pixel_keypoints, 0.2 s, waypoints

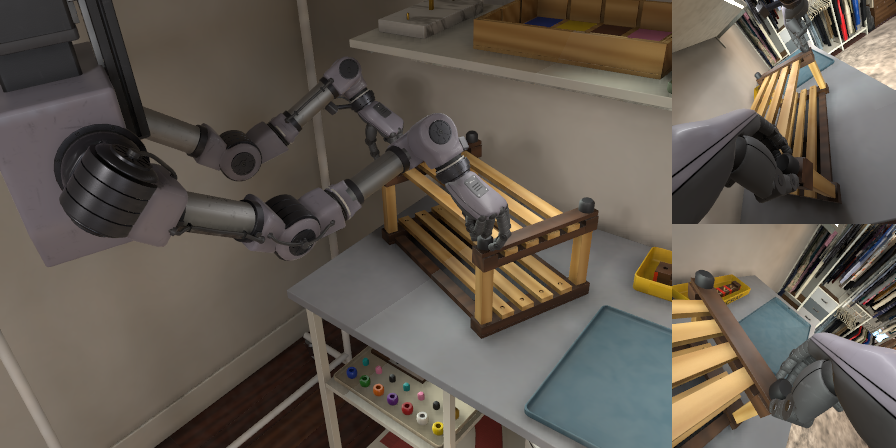R 284 27 1191, 11 84 54, 74 29 -60, 26, tips 14 26 124, 22 67 125, 5 67 126, -12 42 57, -28 39 51. L 120 -153 1505, 11 83 54, -83 -22 52, 25, tips 15 -27 125, 22 -68 125, 5 -67 125, -12 -42 56, -28 -40 51. Base. Camera 924, -11 -84 -54

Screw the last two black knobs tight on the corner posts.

R649438500634517497660523503t500497500i500503500m500503500r500500500l500499500 L545335499538403497560404502t500503500i500497500m500497500r500501500l500500500 B500500500
